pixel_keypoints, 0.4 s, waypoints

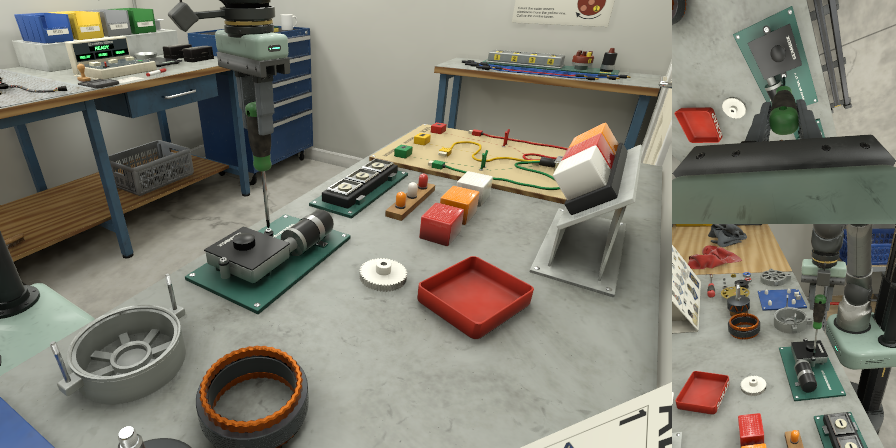R -113 -147 646, 0 88 48, -66 -36 66, 31. Base. Camera 415, 0 -88 -48

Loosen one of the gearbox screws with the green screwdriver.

R414214503418353501426341505 B500500500
